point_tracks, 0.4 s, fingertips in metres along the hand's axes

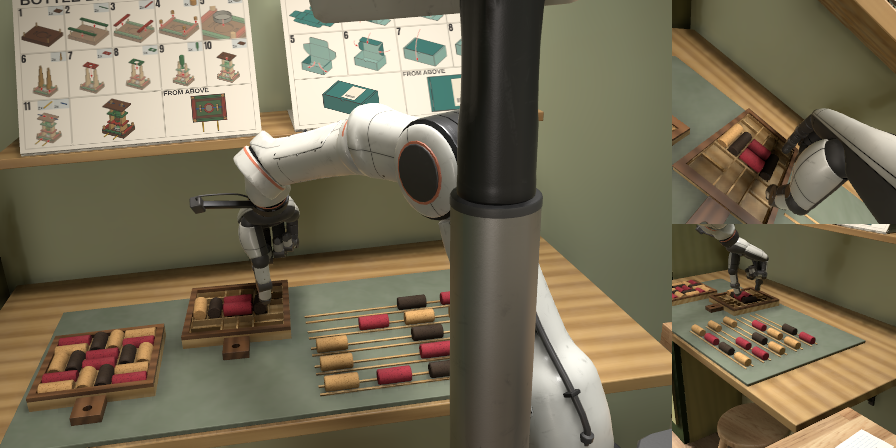R -134 105 1256, 6 93 37, -20 -35 92, 41, tips 21 24 177, 21 109 178, 9 62 103, -14 60 89, -30 56 82. Base. Camera 629, -6 -93 -36
0: (254.1, 219.6, 1.212)
1: (262.6, 288.4, 1.228)
2: (259.2, 274.1, 1.284)
3 thumb: (0.021, 0.024, 0.177)
4 index: (0.021, 0.109, 0.178)
5 middle: (0.009, 0.062, 0.103)
6 ring: (-0.014, 0.060, 0.089)
7 little: (-0.030, 0.056, 0.082)
base: (0.000, 0.000, 0.000)

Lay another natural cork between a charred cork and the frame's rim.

0: (267.6, 222.8, 1.187)
1: (280.7, 292.1, 1.205)
2: (266.6, 279.6, 1.256)
3 thumb: (0.021, 0.023, 0.177)
4 index: (0.021, 0.110, 0.178)
5 middle: (0.009, 0.062, 0.106)
6 ring: (-0.014, 0.059, 0.092)
7 little: (-0.030, 0.056, 0.085)
